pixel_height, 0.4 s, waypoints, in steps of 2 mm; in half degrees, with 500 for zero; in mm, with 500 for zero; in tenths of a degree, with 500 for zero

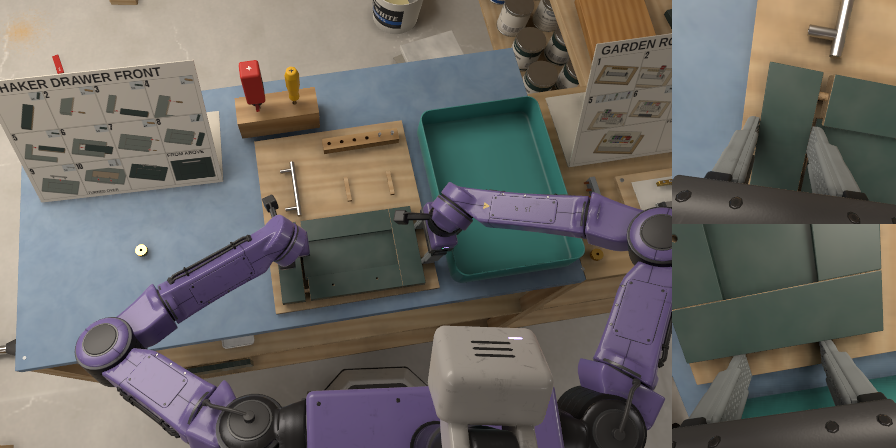R 190 1178 376, -15 99 -2, -15 0 99, 70. L -111 1170 355, -3 98 21, 99 0 15, 49. Base. Camera 2066, 0 94 34, 100 0 0

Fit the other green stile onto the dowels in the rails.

R423241444500500500500 L290249448500501499490 B500500500
